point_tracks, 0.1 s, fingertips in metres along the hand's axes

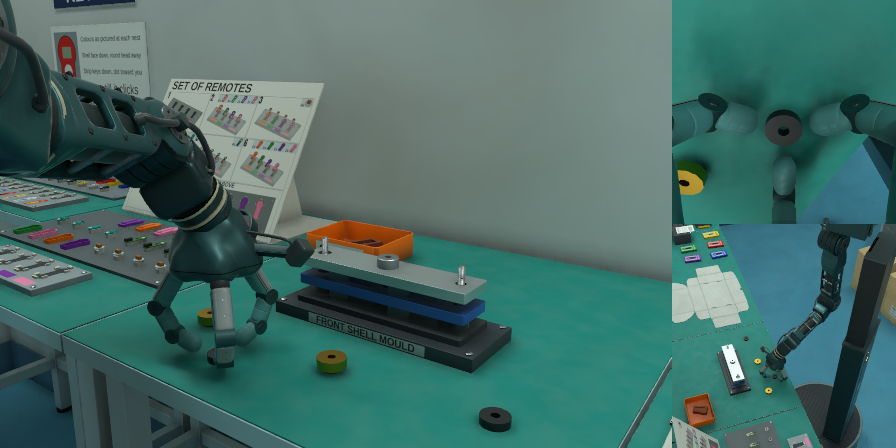R -124 138 684, 0 97 25, -69 18 -70, 41, tips 0 -29 137, 25 14 136, -25 14 136. Base. Camera 313, 0 -97 -25
0: (213.4, 244.7, 0.653)
1: (241.5, 344.1, 0.705)
2: (194.3, 362.6, 0.663)
3 thumb: (0.000, -0.029, 0.137)
4 index: (0.025, 0.014, 0.136)
5 middle: (-0.025, 0.014, 0.136)
base: (0.000, 0.000, 0.000)

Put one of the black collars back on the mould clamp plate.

0: (214.0, 253.8, 0.656)
1: (241.9, 352.1, 0.707)
2: (194.9, 371.1, 0.665)
3 thumb: (0.000, -0.029, 0.136)
5 middle: (-0.025, 0.014, 0.137)
